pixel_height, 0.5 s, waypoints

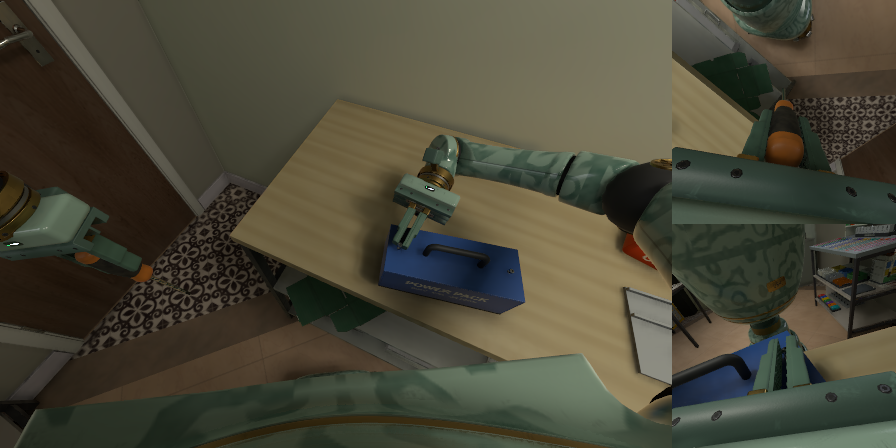R 122 418 232, -52 21 -83, -85 -1 53, 7. L -306 337 151, 20 98 1, -98 20 -1, 29. Base. Camera 522, 0 84 54, 100 0 0

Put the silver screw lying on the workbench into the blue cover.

R401240100500500500493 L118262185500500500471 B500500500
